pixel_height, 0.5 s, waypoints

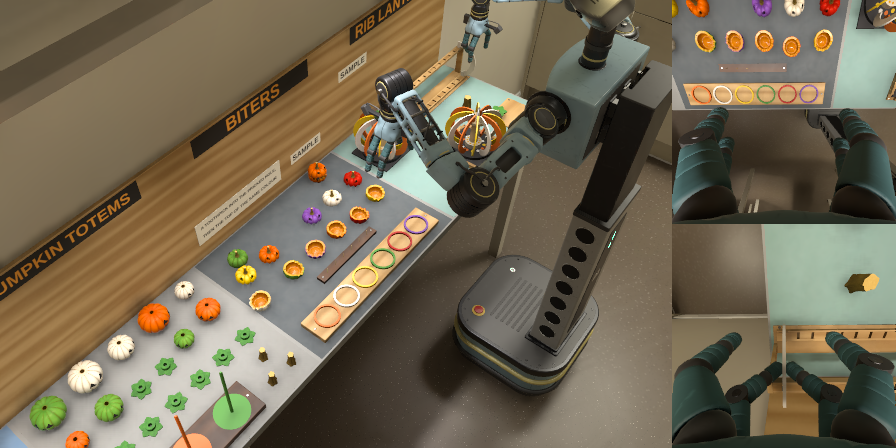R 461 1379 2022, 0 100 0, -63 0 -77, 87, tips 19 -52 131, 19 51 131, -19 8 129, -19 -8 129. L 118 1174 1262, 0 100 0, 64 0 76, 112, tips 19 66 131, 19 -66 131, -19 -66 131, -19 66 131. Base. Camera 1514, -1 75 66, 100 2 0

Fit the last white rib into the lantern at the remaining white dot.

R474038187500487500499i500500500m500495498r500505498 L389155339 B500500500
